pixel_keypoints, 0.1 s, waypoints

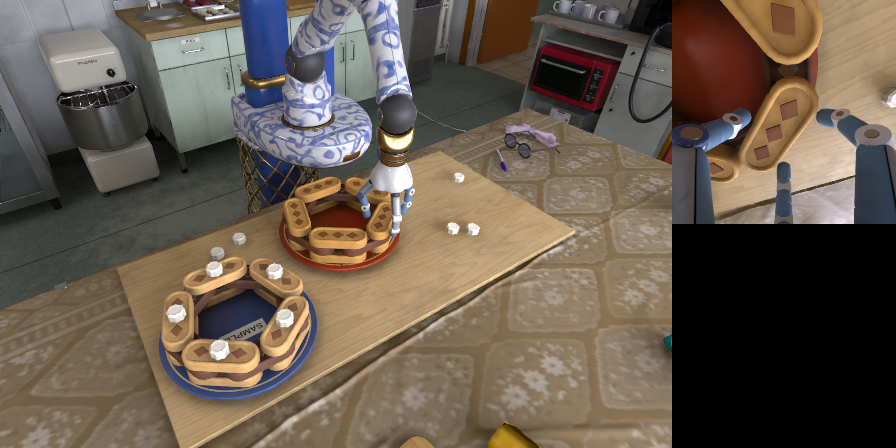R 119 -16 1002, 0 79 62, 93 22 -29, 82, tips 0 -49 147, 42 24 147, -42 24 147. Base. Camera 706, -1 -78 -62

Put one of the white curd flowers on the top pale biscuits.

R555406484528467486575483484t500500500i500500500m500500500 B500500500
